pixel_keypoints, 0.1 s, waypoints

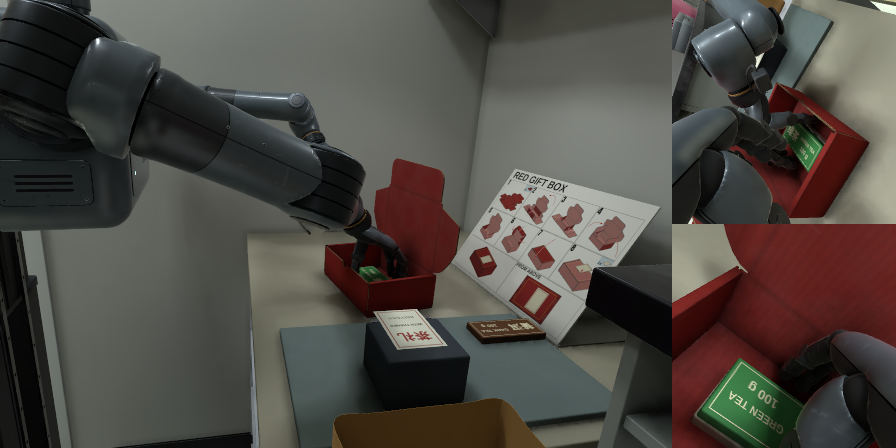R 87 118 992, -5 96 29, 92 -6 38, 87, tips 17 -5 124, 28 99 125, 6 99 125, -17 99 121. L -12 -69 1107, 36 87 35, -22 -28 93, 96, tips 17 13 122, 29 -106 123, 6 -107 125, -18 -107 121. Base. Camera 1275, 5 -96 -27

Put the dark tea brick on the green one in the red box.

R542473488514552485559546489t500500500i500500500m500500500r500500500 L477394500490451497499465503t500500500i500500501m500500500r500500499 B500500500
